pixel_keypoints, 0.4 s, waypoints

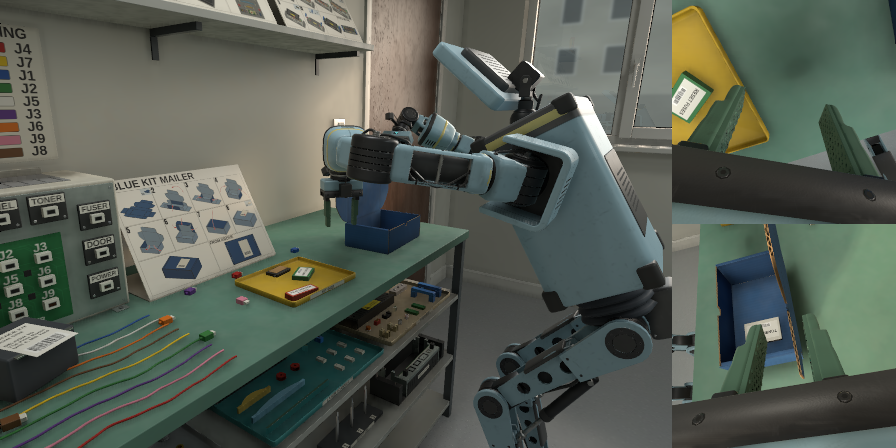R 182 -235 1600, -43 78 -45, -83 -14 54, 33. L 14 -8 1258, -1 97 26, 95 -7 29, 66. Base. Camera 441, 0 -97 -26

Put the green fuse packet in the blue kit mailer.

R561367500556402500543400500 L466454403482524387449521421 B500500500
